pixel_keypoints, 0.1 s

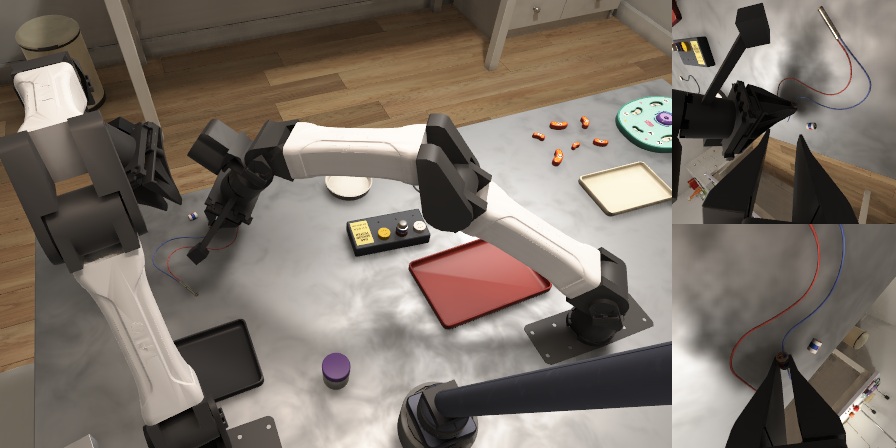R -213 -1 915, -42 19 88, -85 -43 -31, 11. L -264 -34 817, 53 32 78, -85 27 46, 30. Camera 719, 1 -64 -77

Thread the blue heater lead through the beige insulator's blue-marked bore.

R395475500389505502365488496
